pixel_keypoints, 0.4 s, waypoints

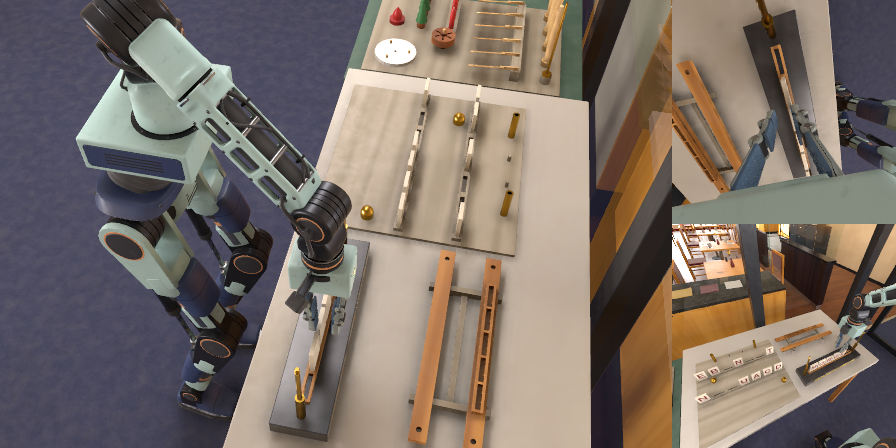R -19 162 1184, 0 63 78, -98 -15 13, 26. Base. Camera 1145, 0 -63 -77

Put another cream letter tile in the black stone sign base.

R537488560548555555523549555 B500500500
